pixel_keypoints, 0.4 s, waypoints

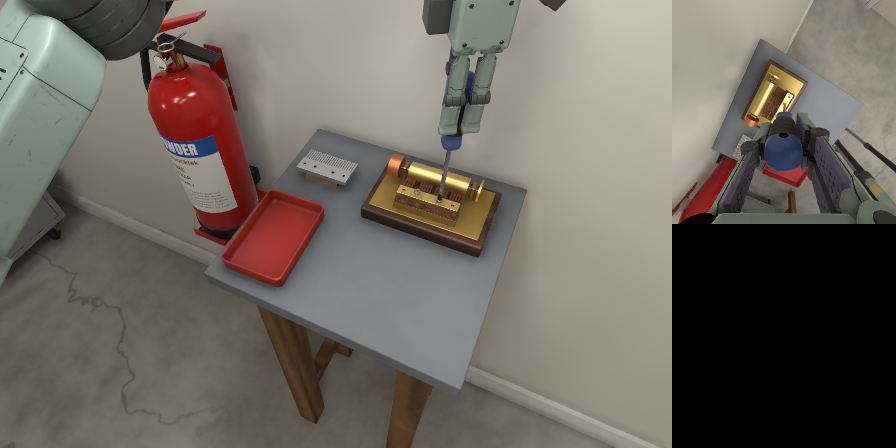R 139 -135 515, 6 62 78, 4 78 -62, 31. Base. Camera 547, -5 -62 -78

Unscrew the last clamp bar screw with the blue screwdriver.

R638175504601323486635337519 B500500500
